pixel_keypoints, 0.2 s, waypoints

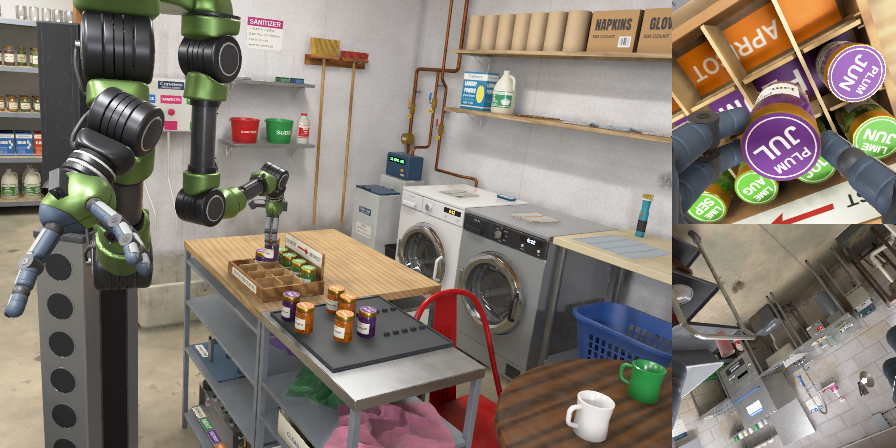R -284 63 644, 26 77 -59, 93 -35 -5, 126, tips 0 -75 146, 12 74 147, -12 74 147. L -211 52 1951, -8 97 23, 3 -23 97, 42, tips 0 29 145, 12 -30 146, -12 -30 146. Base. Camera 1549, 8 -96 -25

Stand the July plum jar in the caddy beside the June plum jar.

R243463500 L437489505436537502434543509t500486496i500513497m500511497 B500500500
